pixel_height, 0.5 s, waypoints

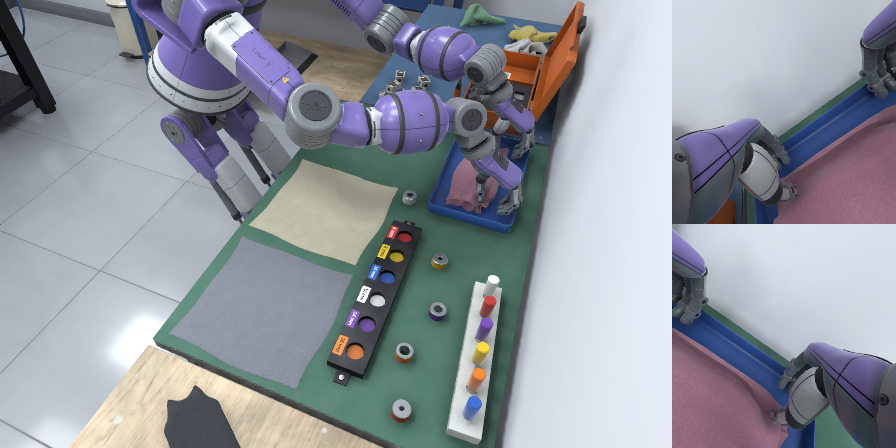R 340 701 727, -1 100 1, 92 2 -39, 27, tips 15 26 125, 21 68 125, 4 68 125, -12 69 122. L 416 703 902, -1 100 1, -92 -2 40, 27, tips 15 -26 125, 21 -68 125, 4 -68 125, -13 -68 121. Base. Camera 731, 0 73 68, 100 0 0

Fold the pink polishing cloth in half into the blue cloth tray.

R496194049499500499510t500496500i500503500m500504500r500503500 L511144047499500499510t500503500i500496500m500496500r500496501 B500500500
